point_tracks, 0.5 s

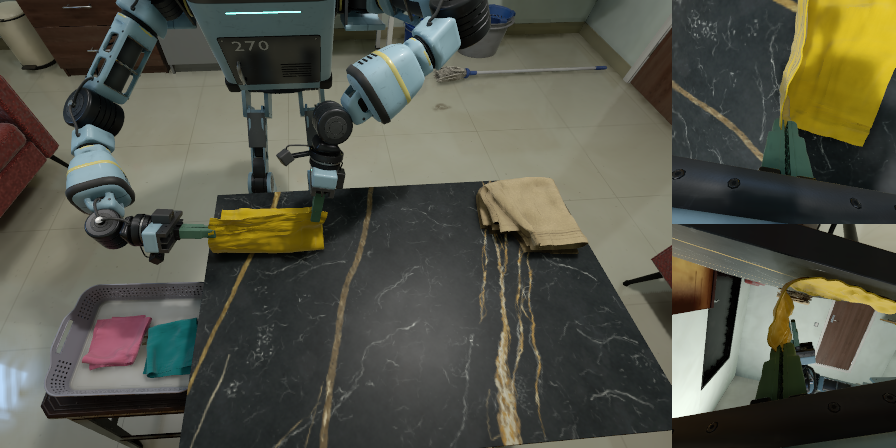R -274 17 769, 99 3 11, -8 -45 89, 2. L -45 -20 782, -18 85 50, -8 -52 85, 2. Base. Camera 1471, 1 -58 -81
0: (152.4, 229.3, 0.756)
1: (208.8, 233.1, 0.759)
2: (211.1, 228.4, 0.779)
10: (323.4, 163.9, 0.721)
11: (314.5, 211.7, 0.791)
12: (314.9, 216.6, 0.772)
base: (0.000, 0.000, 0.000)

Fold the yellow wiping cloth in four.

0: (155.9, 225.3, 0.781)
1: (210.6, 228.6, 0.785)
2: (212.7, 226.2, 0.804)
10: (321.3, 160.1, 0.766)
11: (312.9, 208.6, 0.824)
12: (313.1, 212.3, 0.804)
